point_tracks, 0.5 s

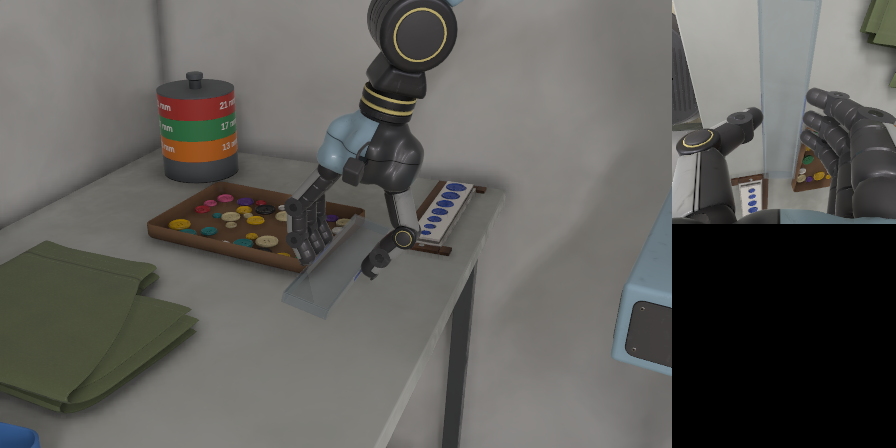R 10 30 882, -25 86 45, -91 -37 20, 49, tips 0 -38 176, 30 34 178, 0 34 178, -30 34 178. Base. Camera 479, 0 -91 -42
0: (369.5, 159.2, 0.828)
1: (369.2, 258.8, 0.875)
2: (317.2, 237.6, 0.889)
3: (0.000, -0.038, 0.176)
4: (0.030, 0.034, 0.178)
5: (0.000, 0.034, 0.178)
6: (-0.030, 0.034, 0.178)
base: (0.000, 0.000, 0.000)

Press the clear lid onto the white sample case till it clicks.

0: (398.4, 127.9, 0.933)
1: (391.9, 213.3, 0.990)
2: (355.7, 198.3, 1.001)
3: (0.000, -0.028, 0.173)
4: (0.030, 0.030, 0.177)
5: (0.000, 0.028, 0.177)
6: (-0.030, 0.028, 0.177)
